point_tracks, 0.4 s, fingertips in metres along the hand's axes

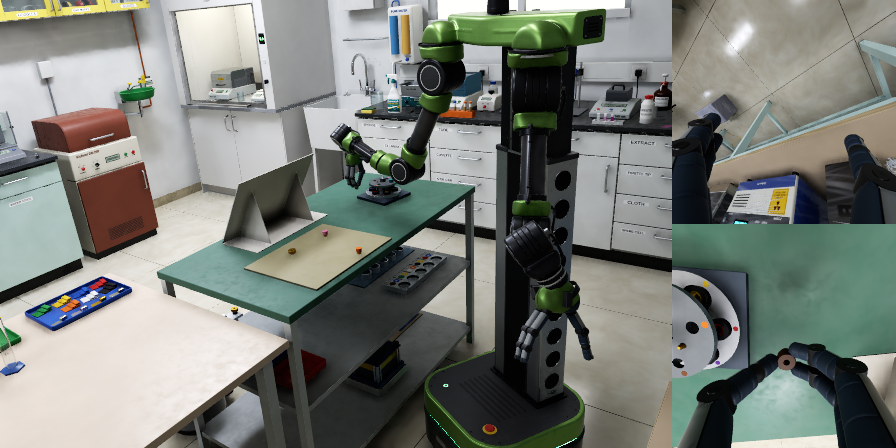R 88 -172 2406, 9 93 37, -62 34 -71, 11, tips 0 -14 145, 12 14 146, -12 14 146. L 451 266 1167, -4 100 2, 98 3 18, 126, tips 0 75 145, 12 -74 147, -12 -74 147. Base. Camera 848, -9 -92 -37
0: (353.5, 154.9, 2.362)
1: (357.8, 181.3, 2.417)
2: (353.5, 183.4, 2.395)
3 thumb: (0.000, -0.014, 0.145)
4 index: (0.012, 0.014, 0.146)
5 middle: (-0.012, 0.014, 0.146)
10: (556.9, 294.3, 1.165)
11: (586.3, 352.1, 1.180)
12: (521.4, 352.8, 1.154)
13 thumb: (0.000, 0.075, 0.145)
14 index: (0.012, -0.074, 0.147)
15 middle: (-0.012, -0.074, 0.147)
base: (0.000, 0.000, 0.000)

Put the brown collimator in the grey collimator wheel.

0: (368.6, 145.9, 2.442)
1: (372.2, 172.0, 2.492)
2: (368.9, 173.2, 2.481)
3 thumb: (0.000, -0.008, 0.142)
4 index: (0.012, 0.008, 0.144)
5 middle: (-0.012, 0.009, 0.144)
10: (556.9, 294.3, 1.164)
11: (586.3, 352.1, 1.180)
12: (521.5, 352.8, 1.154)
